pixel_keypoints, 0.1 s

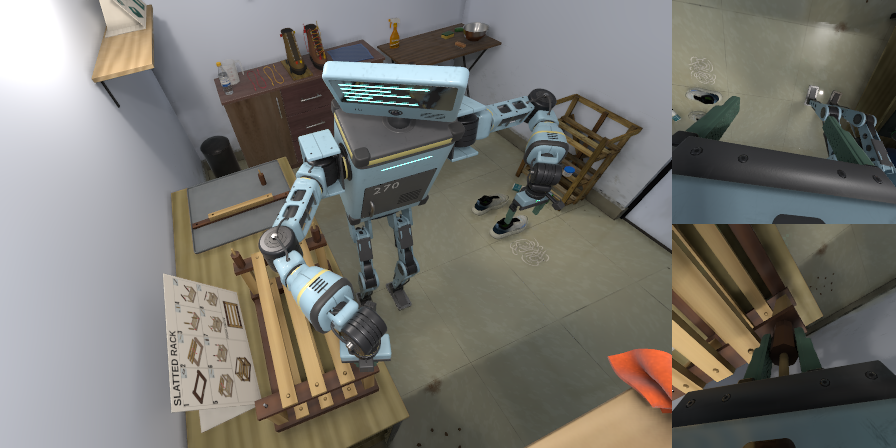R 75 343 777, 10 63 77, 100 -8 -6, 29. L 700 -31 1171, 9 63 77, -95 28 -12, 110. Base. Camera 1084, -9 -63 -77

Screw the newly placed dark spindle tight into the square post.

R528679500521697508537708493 L696453500 B500500500
